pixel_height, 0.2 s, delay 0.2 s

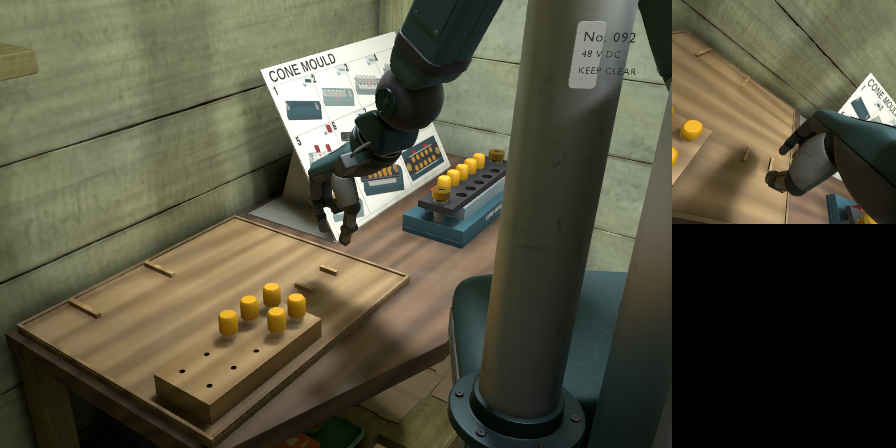R 0 408 813, 0 100 1, -63 -1 78, 17, tips 15 25 124, 15 69 125, 6 44 74. Base. Camera 515, 0 44 90, 100 -1 0

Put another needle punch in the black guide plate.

R278263100499474500501t500500500i500500500m500500500 B500500500
